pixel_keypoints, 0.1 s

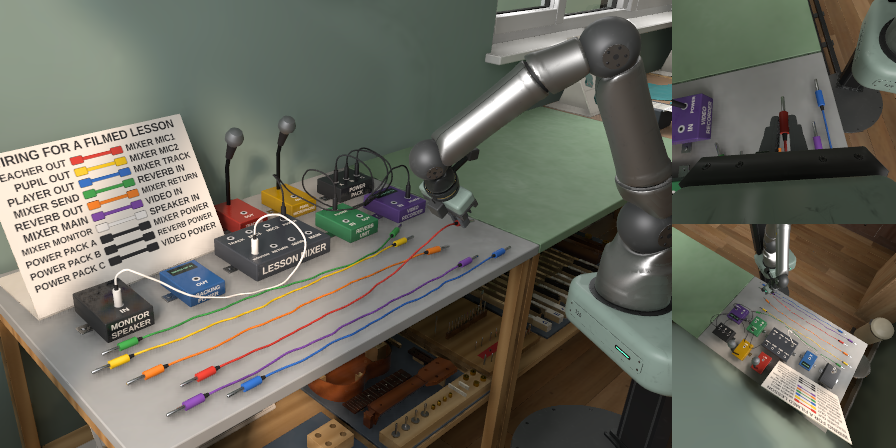R 268 -10 1440, 41 50 76, 64 44 -63, 13. Base. Camera 687, 3 -90 -43

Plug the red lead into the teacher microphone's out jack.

R608434495620478492626484497 B500500500
